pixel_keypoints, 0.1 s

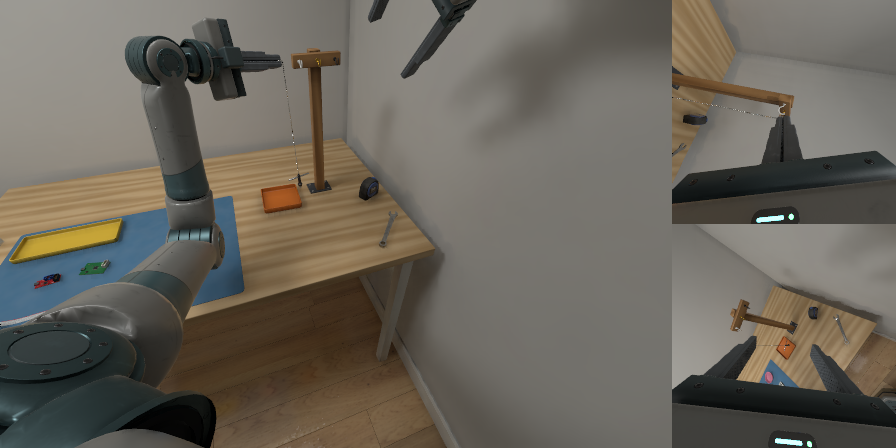R 97 -308 475, -21 12 97, 51 86 1, 100. L -141 -368 637, 57 -42 71, -16 -90 -40, 1. Camera 582, 0 -75 -66

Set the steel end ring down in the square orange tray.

R594131500 L399258498439251506442262502
